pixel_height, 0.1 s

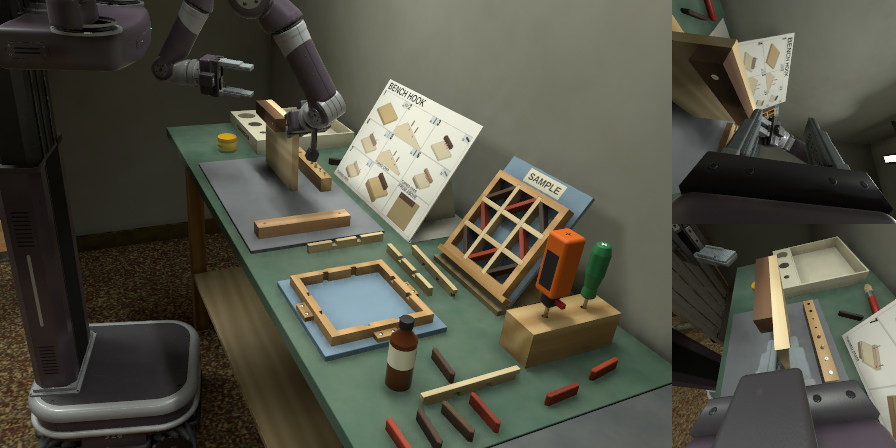R -71 468 1408, -33 52 78, 92 -1 40, 18. L -203 380 1525, 98 3 -21, 2 -100 -8, 60. Base. Camera 637, 3 45 89, 100 -6 0

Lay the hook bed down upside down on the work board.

R287131168504499490483 L247079259514510498500 B500500500
